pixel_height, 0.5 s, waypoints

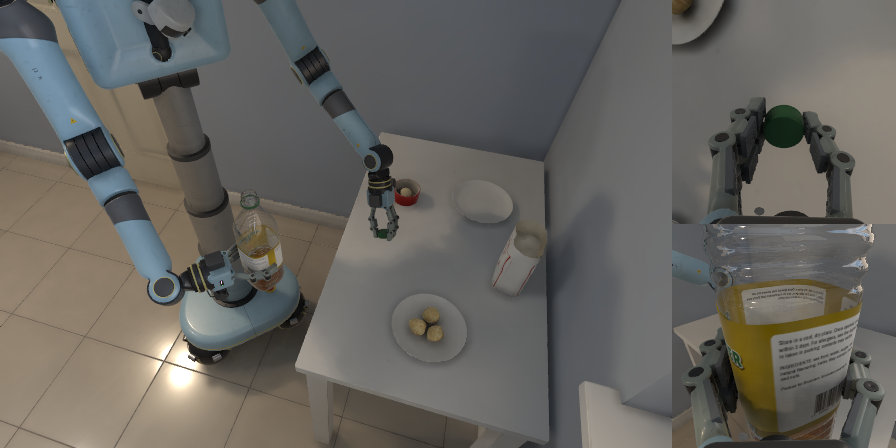R -144 780 579, 91 1 42, 42 -1 -91, 79. L 143 991 801, 12 88 -47, -87 32 38, 34. Camera 1075, 0 76 65, 100 0 0

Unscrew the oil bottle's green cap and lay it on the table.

R270251295500500500487 L380224063531534495491
